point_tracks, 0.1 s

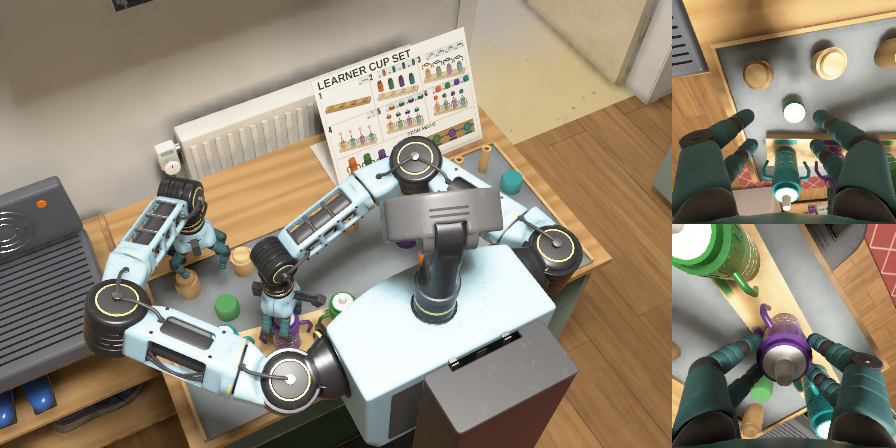R -105 196 1438, 2 59 81, -24 79 -57, 46, tips 20 -30 130, 19 32 130, -19 29 130, -19 -29 130. L -279 79 1473, 3 59 81, 96 -25 15, 60, tips 19 38 131, 19 -39 131, -19 -38 131, -19 38 131. Base. Camera 1403, -3 -59 -81
0: (278.0, 289.1, 1.341)
1: (287.7, 305.8, 1.457)
2: (278.5, 333.8, 1.419)
3: (0.020, -0.030, 0.130)
4: (0.019, 0.032, 0.130)
5: (-0.019, 0.029, 0.130)
6: (-0.019, -0.029, 0.130)
10: (190.1, 227.0, 1.376)
11: (220.0, 255.8, 1.479)
12: (181.9, 265.7, 1.467)
13: (0.019, 0.038, 0.131)
14: (0.019, -0.039, 0.131)
15: (-0.019, -0.038, 0.131)
16: (-0.019, 0.038, 0.131)
base: (0.000, 0.000, 0.000)

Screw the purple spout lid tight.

0: (278.1, 289.9, 1.342)
1: (289.1, 303.2, 1.462)
2: (277.7, 337.9, 1.415)
3: (0.019, -0.040, 0.131)
4: (0.019, 0.040, 0.131)
5: (-0.019, 0.040, 0.131)
6: (-0.019, -0.040, 0.131)
13: (0.019, 0.039, 0.131)
